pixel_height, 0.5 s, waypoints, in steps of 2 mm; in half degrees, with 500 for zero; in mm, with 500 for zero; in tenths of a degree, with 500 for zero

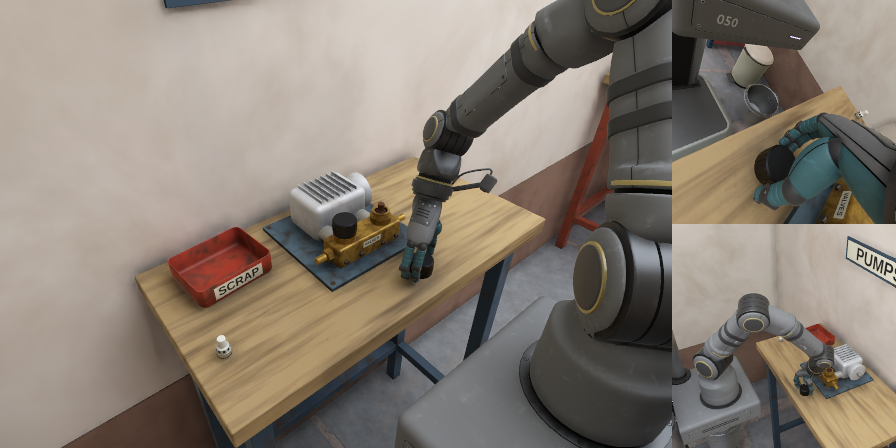R 139 485 554, 8 99 11, -54 14 -83, 54, tips 13 6 104, 17 72 105, 3 72 105. Base. Camera 1325, -1 59 81, 100 1 0

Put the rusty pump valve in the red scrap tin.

R424234450500500500501t500500500i500500500m500500500
